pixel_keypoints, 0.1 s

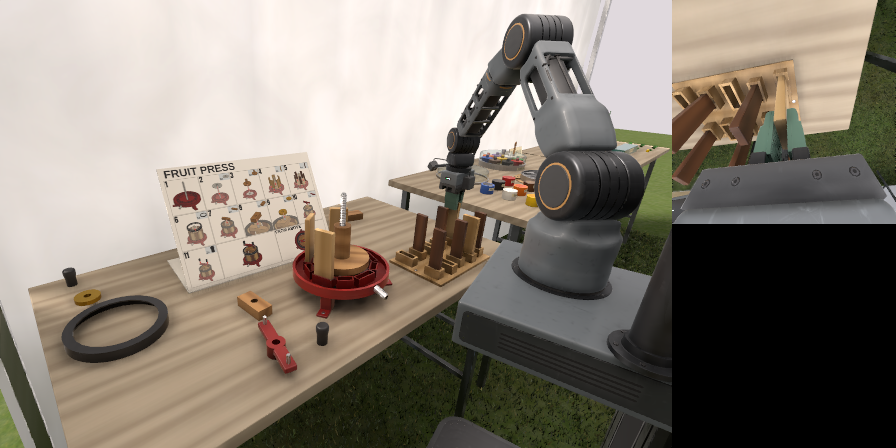R 348 -59 1117, -3 92 38, 75 -23 62, 11. Base. Camera 500, 3 -92 -38

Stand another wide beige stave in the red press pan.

R623390486615452488619450484 B500500500
